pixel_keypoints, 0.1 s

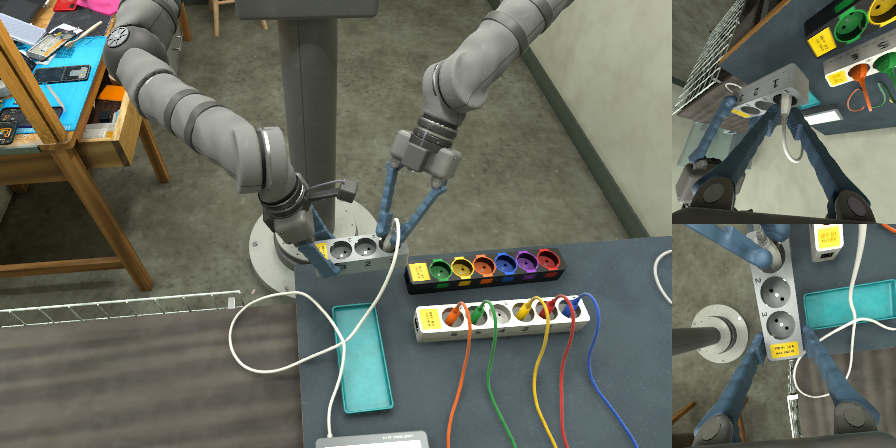R -16 52 795, 34 54 77, 12 79 -60, 49. L 92 15 768, -35 88 31, 78 46 -42, 11. Camera 1575, 1 -61 -79

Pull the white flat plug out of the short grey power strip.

R460488499485524496489567503 L580413491557518497546509491
